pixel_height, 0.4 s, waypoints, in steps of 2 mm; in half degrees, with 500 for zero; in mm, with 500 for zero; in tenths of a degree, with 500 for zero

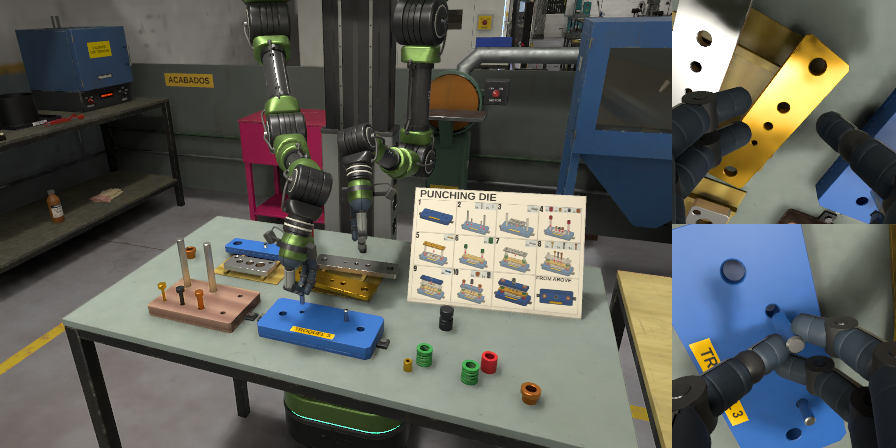R -87 565 945, 4 98 21, 51 -20 84, 0, tips 0 -5 144, 12 13 146, -12 0 143. L 47 518 1088, 0 100 0, 4 0 -100, 39, tips 0 28 146, 12 -27 147, -12 -27 147. Base. Camera 1540, -1 40 92, 100 2 0

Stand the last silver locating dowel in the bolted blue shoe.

R301297476503500498500t500515492i500479490m500492495 L359239511500500500499i500501500m500500500 B500500500
